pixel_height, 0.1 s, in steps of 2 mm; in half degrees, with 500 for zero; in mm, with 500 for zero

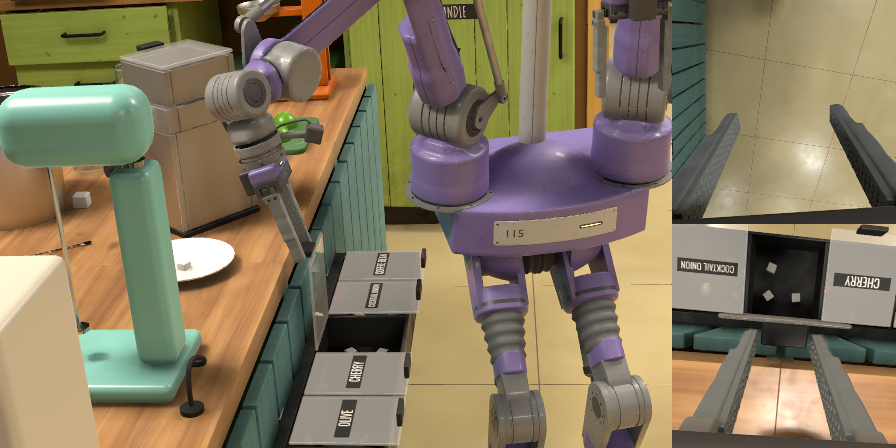R -102 644 1492, 28 96 -4, -13 0 -99, 46. L 380 448 1518, 0 100 0, 99 0 12, 80. Camera 1571, -3 38 92, 100 8 0

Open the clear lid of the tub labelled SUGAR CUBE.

R299246462500500501508 L631084561
